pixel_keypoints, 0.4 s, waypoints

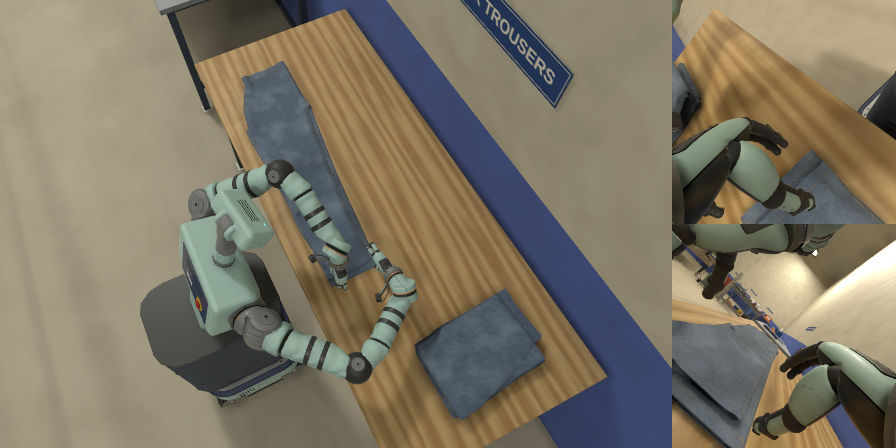R 127 115 1758, -23 -8 97, -39 -91 -17, 60, tips 12 3 105, 18 75 105, 3 76 105. L -2 175 1734, -19 3 98, -41 -91 -5, 59, tips 13 -4 105, 18 -76 105, 3 -75 105. Base. Camera 1710, -3 -44 -90

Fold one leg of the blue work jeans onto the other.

R545563528539570526529537525t500500500i500500500m500500500 L504584528493562526503596527t500500500i500500500m500500500
